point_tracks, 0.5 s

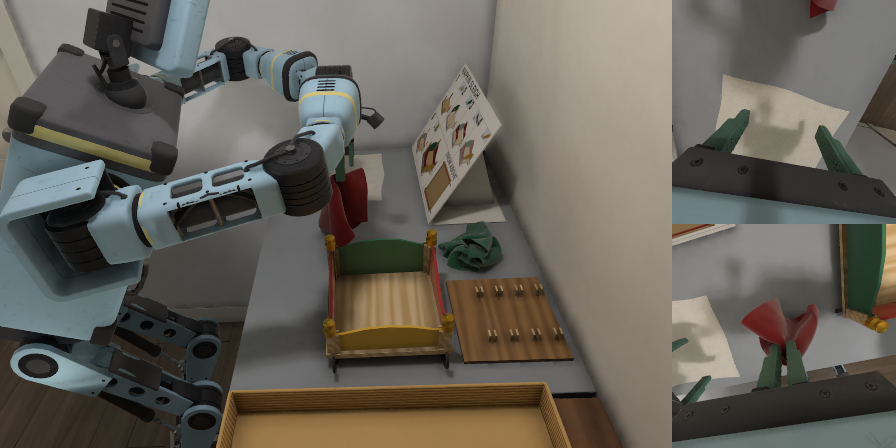R 10 -112 1148, 6 82 57, -2 57 -82, 9. L -10 -164 1365, 7 81 58, -100 5 6, 90. Base. Camera 1527, -7 -81 -58
0: (336.2, 122.9, 1.079)
1: (339.7, 169.6, 1.159)
2: (339.5, 176.0, 1.136)
10: (327.6, 119.3, 1.296)
11: (310.8, 162.3, 1.369)
12: (352.0, 160.1, 1.362)
base: (0.000, 0.000, 0.000)

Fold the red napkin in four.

0: (336.8, 121.7, 1.075)
1: (340.3, 168.8, 1.155)
2: (340.1, 174.8, 1.133)
10: (327.6, 119.3, 1.296)
11: (310.8, 162.4, 1.369)
12: (352.0, 160.1, 1.362)
